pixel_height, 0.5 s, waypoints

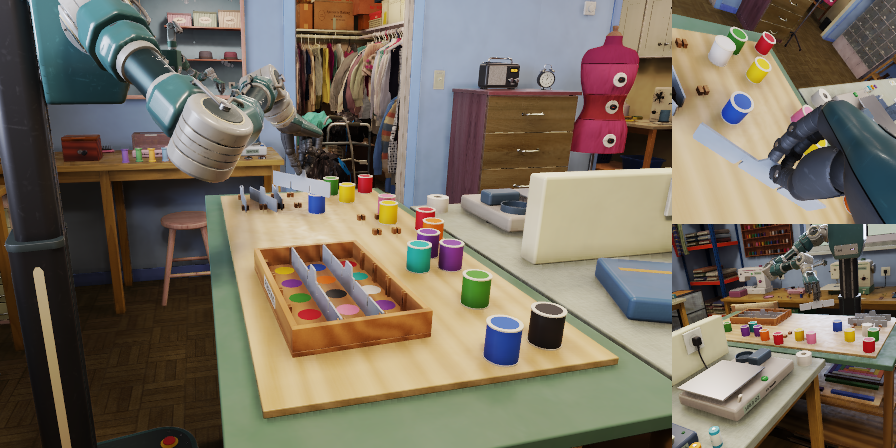R -77 214 1146, 7 99 10, 60 -13 79, 0, tips 15 41 124, 24 55 125, 6 54 125, -10 43 56, -22 42 51. Base. Camera 369, 0 29 96, 100 -1 0

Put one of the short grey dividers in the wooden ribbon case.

R308179154501468501501t501513496i499495498m500495498r500501500l501500500 B500500500
